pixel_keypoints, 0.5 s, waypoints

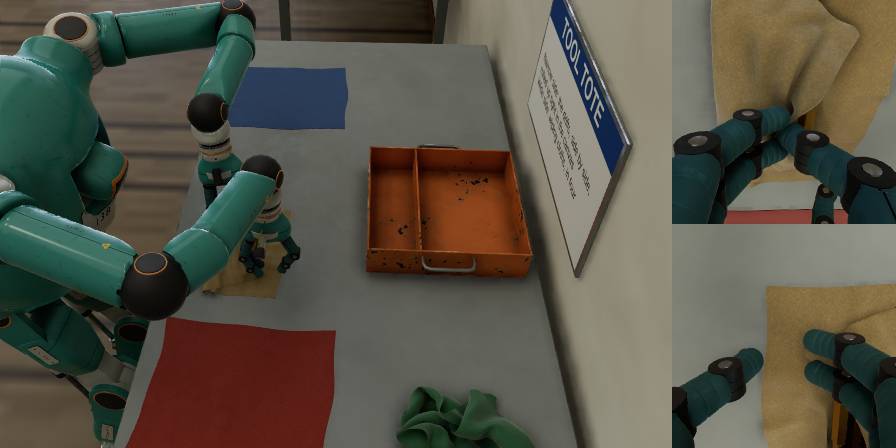R -128 83 1286, -1 70 71, -100 -3 3, 26, tips 0 -22 145, 12 21 147, -12 21 147. L -209 -13 1341, 11 82 56, 99 -7 -10, 0, tips 0 5 146, 12 -4 147, -12 -4 147. Base. Camera 1022, 0 -70 -71

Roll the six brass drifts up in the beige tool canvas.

R430497500447562500421561500t500500500i500500500m500500500 L364398506389478492376482493t500468478i500526485m500525485
